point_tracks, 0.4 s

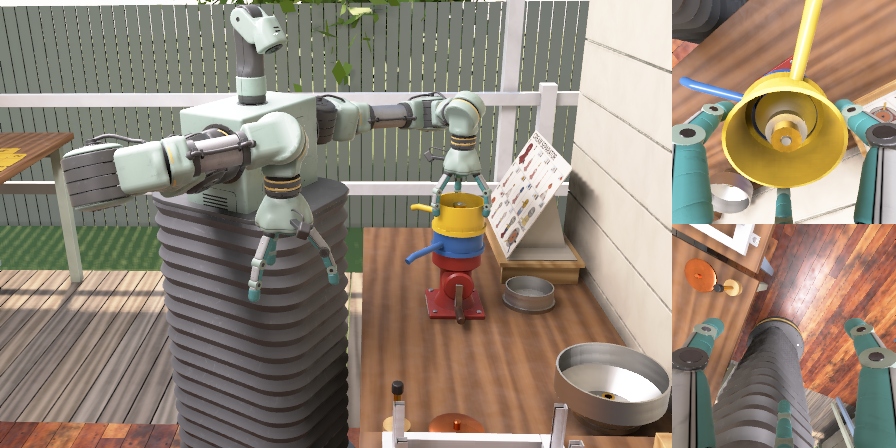R -85 88 1189, 1 93 37, -100 -2 10, 142, tips 0 -81 147, 70 41 147, -70 41 147. L 305 -43 1714, 1 93 36, 8 -36 93, 120, tips 0 69 147, 57 -35 147, -58 -34 147. Base. Camera 861, -1 -93 -36
0: (282.7, 208.8, 1.145)
1: (332.7, 276.2, 1.181)
2: (239.0, 273.2, 1.197)
3: (0.000, -0.081, 0.147)
4: (0.070, 0.041, 0.147)
5: (-0.070, 0.041, 0.147)
10: (461.4, 158.4, 1.670)
11: (456.4, 196.2, 1.779)
12: (461.4, 215.4, 1.649)
13: (0.000, 0.069, 0.147)
14: (0.057, -0.035, 0.147)
15: (-0.058, -0.034, 0.147)
base: (0.000, 0.000, 0.000)

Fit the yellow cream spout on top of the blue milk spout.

0: (282.9, 209.0, 1.145)
1: (332.7, 276.4, 1.181)
2: (239.3, 273.3, 1.197)
10: (462.2, 151.0, 1.664)
11: (456.7, 188.0, 1.782)
12: (462.7, 209.8, 1.632)
13: (0.000, 0.081, 0.147)
14: (0.069, -0.040, 0.147)
15: (-0.070, -0.041, 0.147)
